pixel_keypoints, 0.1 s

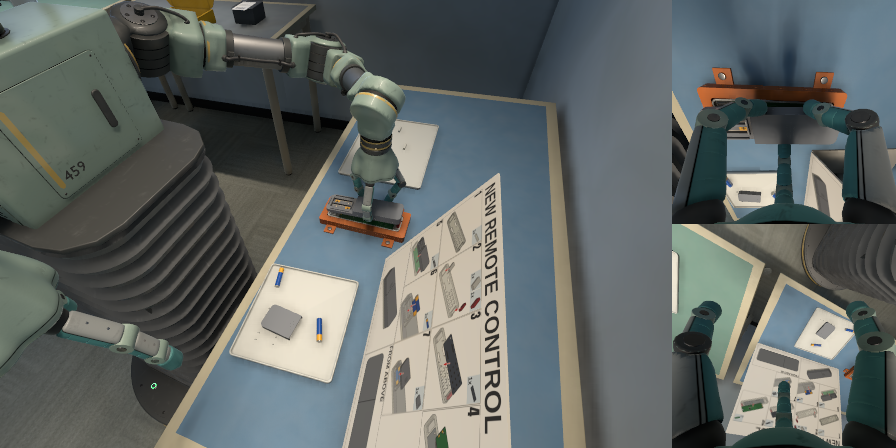R -233 133 309, 6 66 75, 39 -71 59, 142, tips 0 -82 147, 71 41 147, -71 41 147. L 84 -49 764, 5 66 75, 98 -19 10, 55, tips 0 33 145, 28 -14 145, -37 -21 147. Base. Camera 598, -6 -66 -75

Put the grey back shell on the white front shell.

R135621500 L538405500549464499523472501t500494498i490499498m516510496 B500500500
